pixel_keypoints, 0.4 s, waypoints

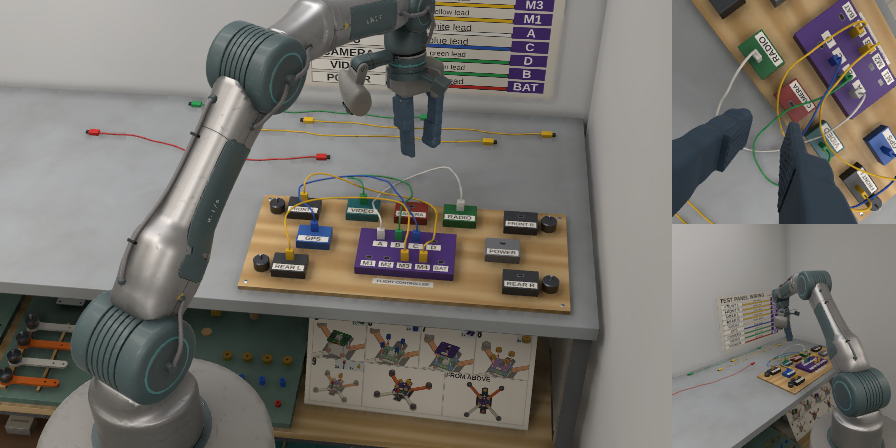R 129 -132 1770, 7 87 48, -87 29 -39, 31. Base. Camera 1964, -3 -76 -65

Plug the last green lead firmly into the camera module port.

R562269525587354524569374516 B500500500
